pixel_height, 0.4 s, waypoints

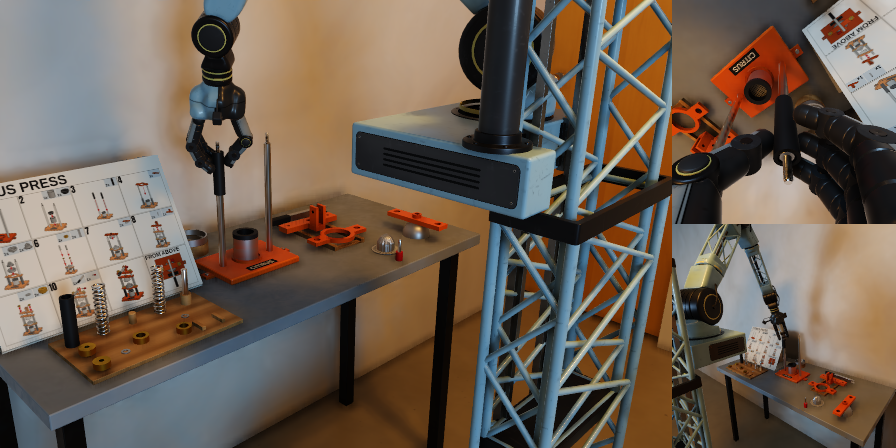R -246 360 1416, -7 96 26, -99 -4 -10, 20, tips 0 -21 175, 30 17 177, 0 22 179, -30 18 177. Base. Camera 629, 0 34 94, 100 -1 0

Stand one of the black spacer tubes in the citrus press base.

R218164253515500502485t500503499i500501500m500493497r500500500 B500500500
